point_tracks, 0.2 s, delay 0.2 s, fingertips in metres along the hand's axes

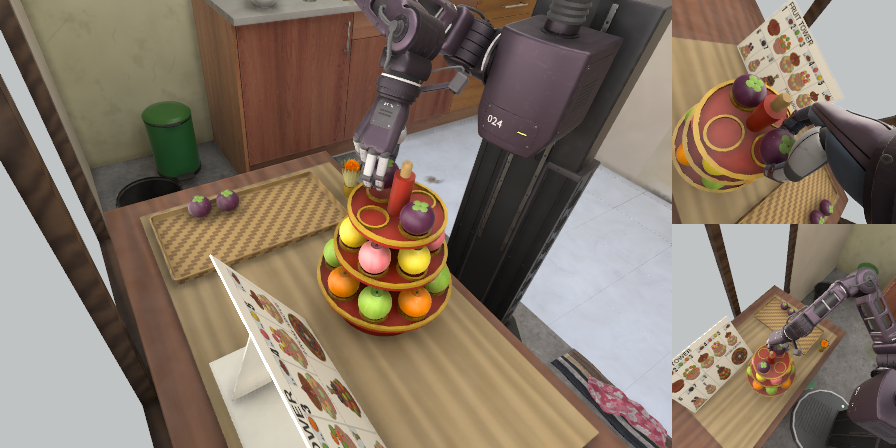R 76 -82 662, 1 61 80, -49 70 -52, 44, tips 12 10 105, 20 66 105, 5 66 105, -8 36 48, -18 34 44. Base. Camera 659, 6 -74 -67
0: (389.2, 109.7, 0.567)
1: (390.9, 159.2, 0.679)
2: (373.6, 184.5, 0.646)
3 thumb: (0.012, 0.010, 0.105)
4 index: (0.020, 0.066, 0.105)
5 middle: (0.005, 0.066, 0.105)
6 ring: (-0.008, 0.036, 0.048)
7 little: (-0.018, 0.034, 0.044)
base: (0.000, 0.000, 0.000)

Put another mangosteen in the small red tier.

0: (386.0, 119.9, 0.581)
1: (387.9, 171.1, 0.688)
2: (374.6, 190.2, 0.662)
3 thumb: (0.013, 0.018, 0.104)
4 index: (0.019, 0.062, 0.105)
5 middle: (0.005, 0.062, 0.105)
